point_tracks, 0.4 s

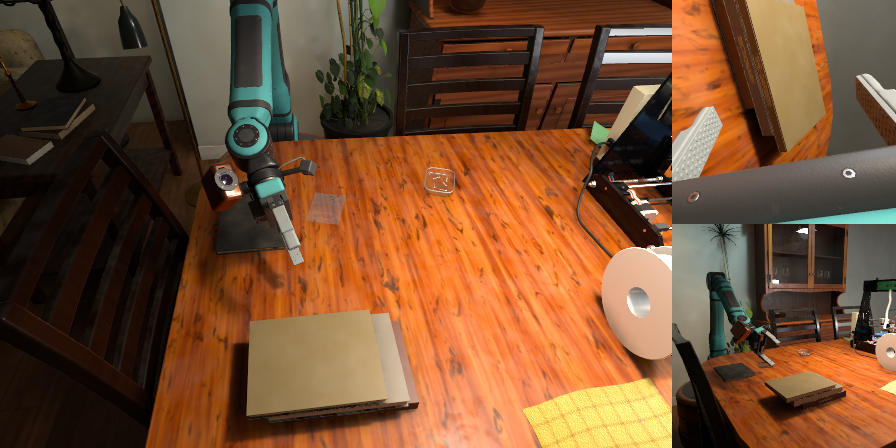R -73 47 730, 40 87 -27, 3 -31 -95, 110. Camera 680, 0 -72 -69
0: (269.4, 191.9, 0.763)
1: (296.0, 258.0, 0.792)
2: (290.8, 239.9, 0.669)

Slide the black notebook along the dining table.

0: (253.2, 177.1, 0.778)
1: (282.7, 233.6, 0.846)
2: (276.8, 236.0, 0.717)
